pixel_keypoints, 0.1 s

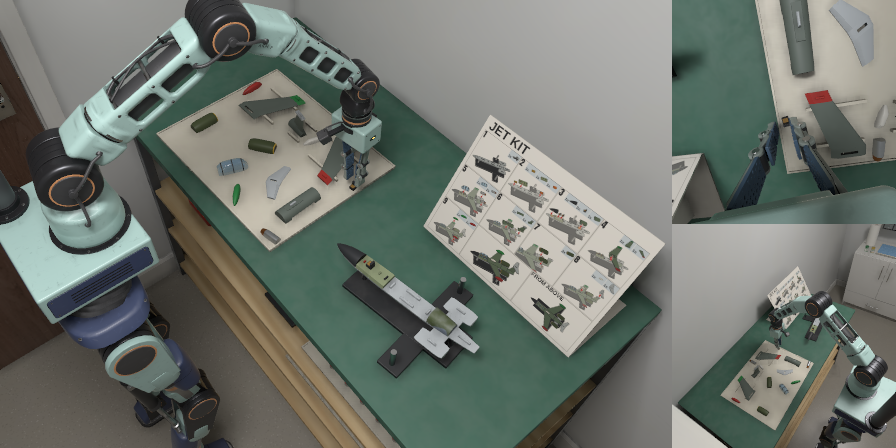R 43 -116 1519, 0 60 80, -73 -55 41, 22. Base. Camera 1203, 0 -60 -80

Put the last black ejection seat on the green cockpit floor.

R518369501523431502510417502 B500500500
